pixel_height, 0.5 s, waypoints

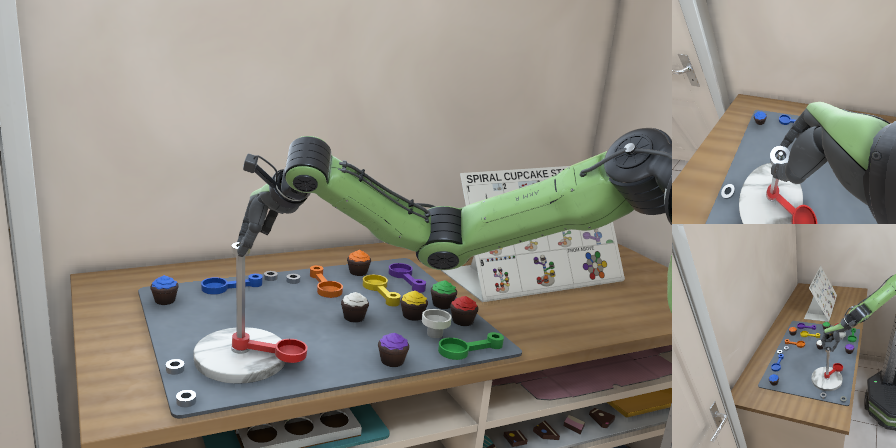R -142 435 1098, -42 91 -7, -17 0 99, 17, tips 15 23 124, 15 65 126, 7 45 65, -10 42 58. Base. Camera 671, 2 34 94, 100 -5 0

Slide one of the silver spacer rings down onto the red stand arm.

R241295134500497500485t500508498i501493498m500500500r500500500 B500500500
